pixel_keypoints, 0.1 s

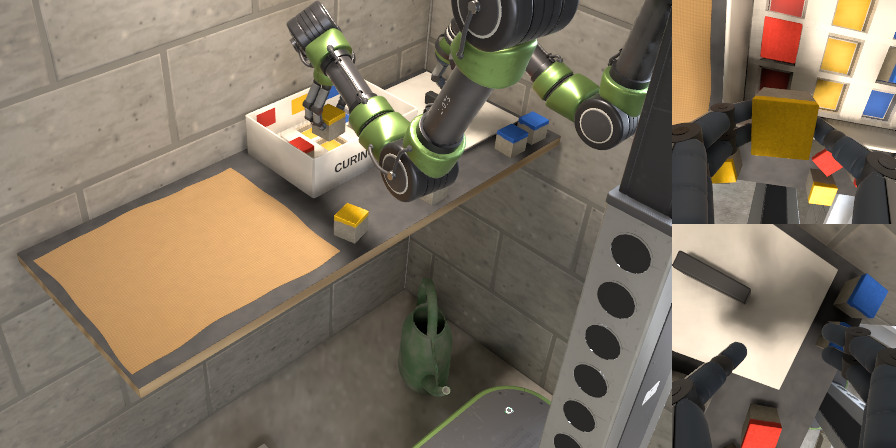R 291 -303 1815, 30 59 75, 93 -1 -36, 66, tips 0 -42 145, 12 41 146, -12 41 146. L -15 -223 1657, -9 73 67, 67 -45 59, 43, tips 0 30 144, 12 -31 146, -12 -31 146. Base. Camera 1025, 1 -78 -63

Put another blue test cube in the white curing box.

R638242507630302508669304499t500500500i500500500m500500500 L498247518501316514485328520t500469488i500527492m500527492 B500500500
